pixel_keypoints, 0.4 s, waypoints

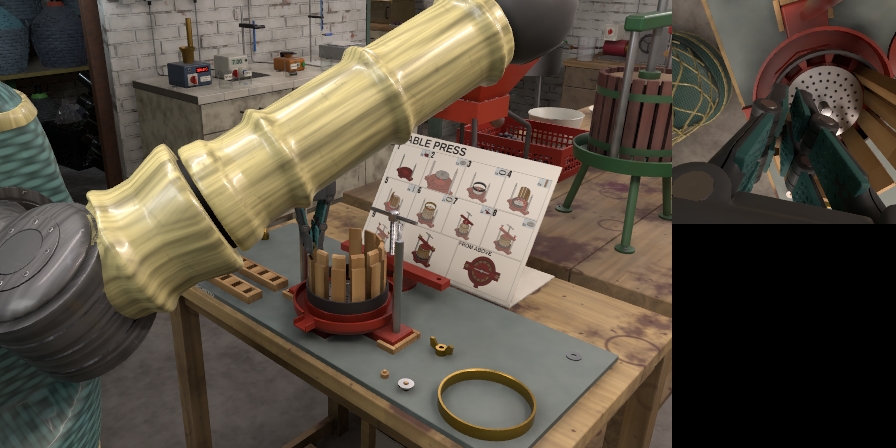R -44 28 1154, 0 92 39, 97 -10 23, 6. Base. Camera 652, 0 -92 -39

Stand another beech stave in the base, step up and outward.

R474431501464524499486521502 B500500500
